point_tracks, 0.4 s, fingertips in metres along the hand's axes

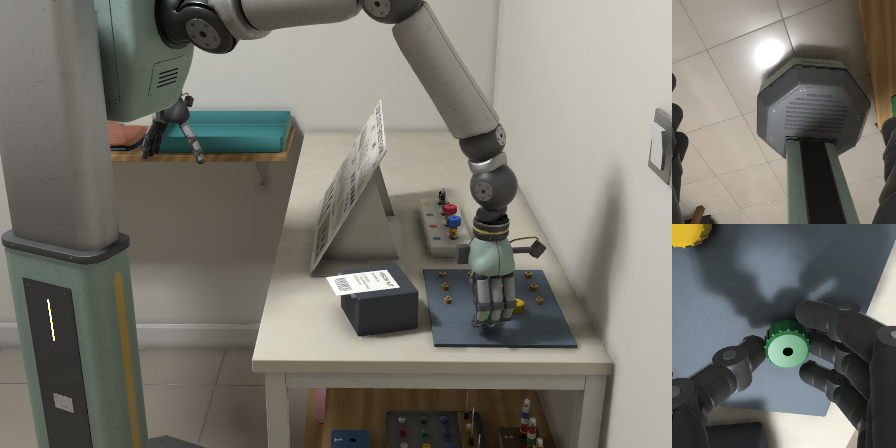R 259 154 1453, 1 93 37, 20 36 -91, 25, tips 0 -20 144, 23 17 145, 0 22 147, -23 17 145. L -402 -174 2090, 1 93 37, 90 16 -41, 126, tips 0 76 145, 23 -74 147, 0 -74 147, -23 -74 147. Base. Camera 721, -1 -93 -37
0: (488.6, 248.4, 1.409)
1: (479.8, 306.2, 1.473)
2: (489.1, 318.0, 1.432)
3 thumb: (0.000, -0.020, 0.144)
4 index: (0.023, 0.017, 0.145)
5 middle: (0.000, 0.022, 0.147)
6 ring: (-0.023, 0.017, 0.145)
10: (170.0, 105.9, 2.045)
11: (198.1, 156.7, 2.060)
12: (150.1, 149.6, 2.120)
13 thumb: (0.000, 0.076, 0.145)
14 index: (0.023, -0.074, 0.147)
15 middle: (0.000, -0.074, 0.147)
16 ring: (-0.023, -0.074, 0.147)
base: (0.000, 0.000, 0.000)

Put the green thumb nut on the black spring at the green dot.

0: (489.0, 234.7, 1.401)
1: (481.7, 295.2, 1.458)
2: (487.9, 302.8, 1.431)
3 thumb: (0.000, -0.015, 0.143)
4 index: (0.023, 0.015, 0.145)
5 middle: (0.000, 0.013, 0.145)
6 ring: (-0.023, 0.016, 0.145)
10: (169.8, 105.9, 2.046)
11: (198.0, 156.7, 2.060)
12: (150.0, 149.6, 2.120)
